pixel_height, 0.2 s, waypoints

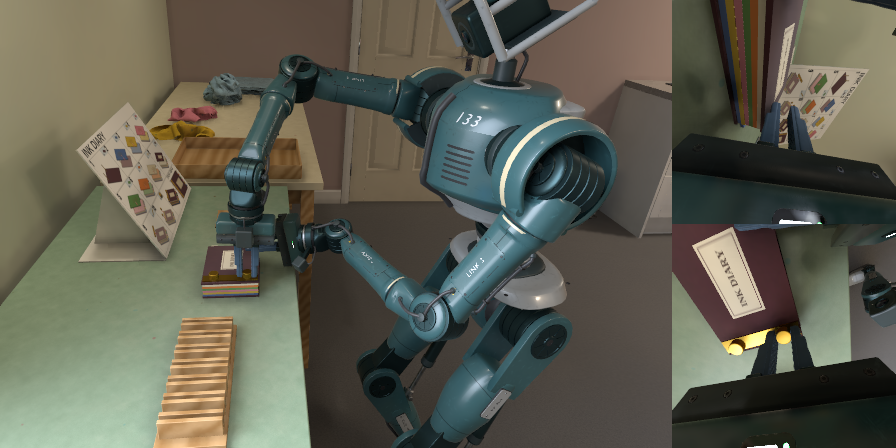R -155 547 861, -1 100 1, 100 1 6, 19. L -167 549 979, -97 20 13, -20 -98 2, 12. Base. Camera 604, 2 45 89, 100 -5 0

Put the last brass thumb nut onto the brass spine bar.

R246269057499502500482 L249243052500500499501
